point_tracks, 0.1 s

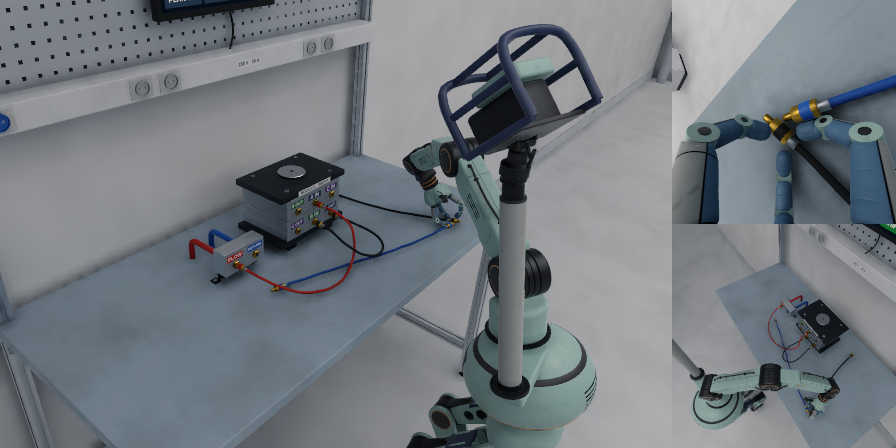R 408 -14 2032, 53 80 29, -81 36 47, 32, tips 0 -24 133, 21 12 132, -20 12 133. Base. Camera 1009, 4 -86 -51
0: (434.2, 191.6, 1.996)
1: (457.1, 216.5, 2.020)
2: (443.9, 221.8, 2.044)
3: (0.000, -0.024, 0.133)
4: (0.021, 0.012, 0.132)
5: (-0.020, 0.012, 0.133)
base: (0.000, 0.000, 0.000)

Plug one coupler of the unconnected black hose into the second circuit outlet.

0: (434.0, 191.8, 1.997)
1: (456.9, 216.7, 2.020)
2: (443.8, 222.0, 2.045)
3: (0.000, -0.024, 0.132)
4: (0.020, 0.012, 0.133)
5: (-0.021, 0.012, 0.133)
